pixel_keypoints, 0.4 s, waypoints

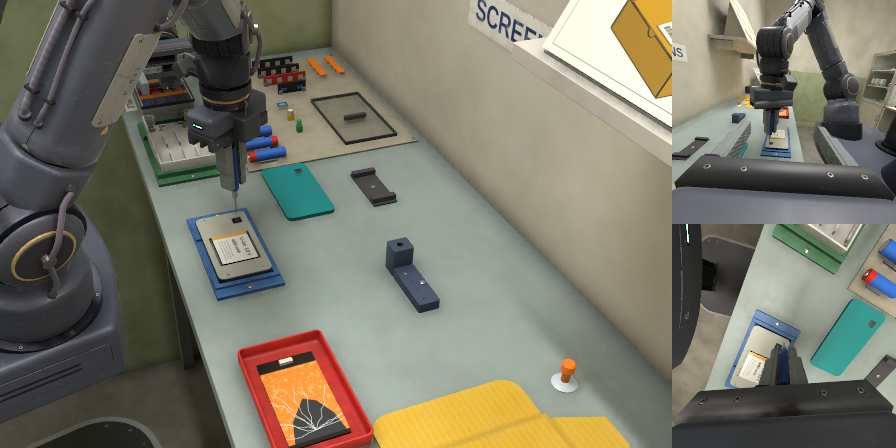R -149 -67 1065, -1 81 58, 59 -46 66, 12. L -242 -220 1134, 37 54 -76, -93 20 -31, 94. Base. Camera 640, 1 -82 -58

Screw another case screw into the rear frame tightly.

R391319500397437502396427498 L328244500 B500500500
